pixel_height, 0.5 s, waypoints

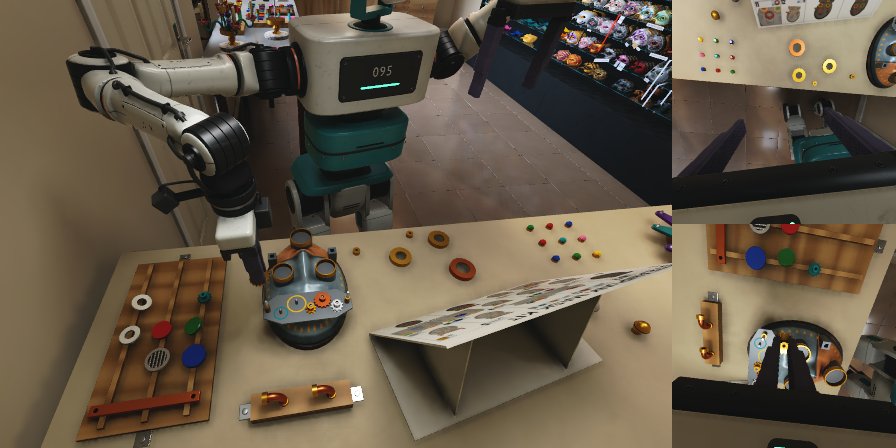R -122 462 339, 5 100 2, -16 -1 99, 12. L 340 230 634, 0 100 0, -93 0 -38, 128. Base. Camera 610, 3 70 71, 100 -4 0

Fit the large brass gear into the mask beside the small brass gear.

R293289122498500506496 L503085379500500500500 B500500500
